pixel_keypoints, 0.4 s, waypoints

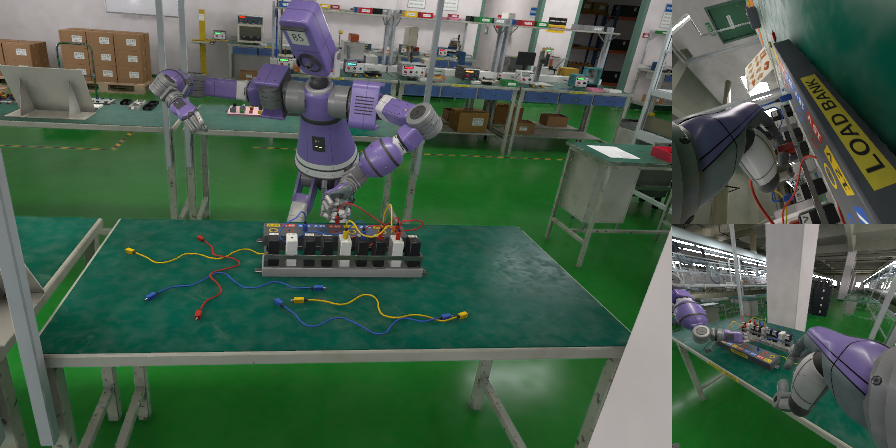R -435 -306 1663, 52 77 37, 37 19 -91, 9, tips 17 30 106, 18 64 108, 6 44 74, -10 40 66. L 8 -13 1522, 24 70 -67, 95 -2 32, 0, tips 17 -35 105, 19 -56 108, 6 -44 63, -10 -42 56. Base. Camera 692, 7 -91 -40

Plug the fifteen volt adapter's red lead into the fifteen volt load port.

R348317500370362503371363497t500500500i500501500m500500500r500500500 L493458503505496503499495503t502484490i503517488m500500500r500500500
